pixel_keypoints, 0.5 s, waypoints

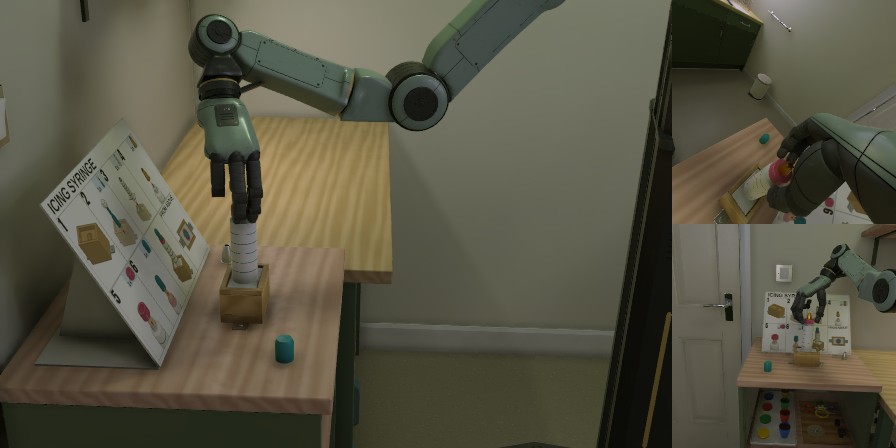R -147 -30 1363, -2 92 40, 24 39 -89, 45, tips 19 24 148, 31 88 149, 8 89 150, -13 49 80. Camera 703, 1 -92 -40

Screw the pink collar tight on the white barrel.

R403359500402459498411480502t500500500i500501500m500500500r500500499
